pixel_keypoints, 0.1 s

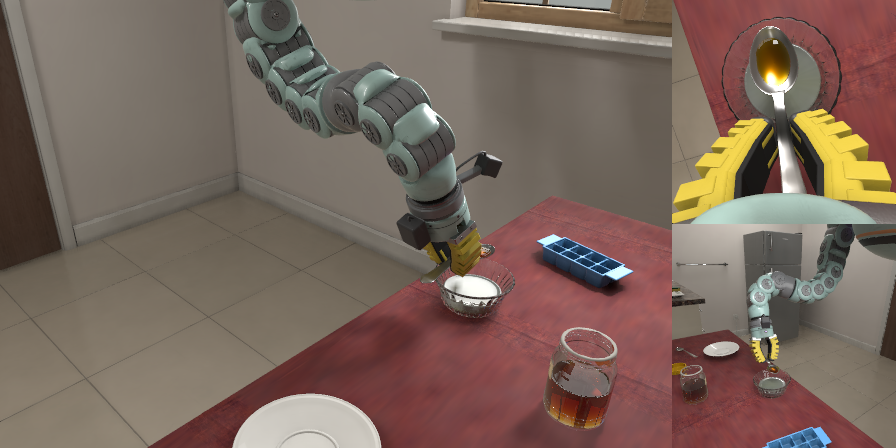R 157 44 777, 33 71 62, 59 35 -73, 10. Camera 482, -1 -89 -45

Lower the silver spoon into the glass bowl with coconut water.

R597451505608546501623557505
